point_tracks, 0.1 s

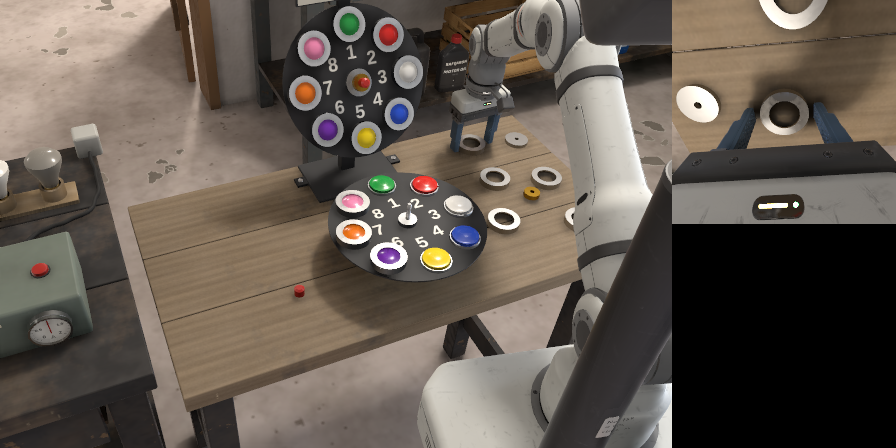R 287 -175 1415, -3 73 68, -92 26 -31, 73. Camera 847, 2 -73 -68
0: (480.9, 90.6, 1.333)
1: (489.6, 135.1, 1.430)
2: (452.0, 144.7, 1.401)

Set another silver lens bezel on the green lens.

0: (481.1, 90.7, 1.332)
1: (486.0, 136.0, 1.426)
2: (456.1, 143.7, 1.403)
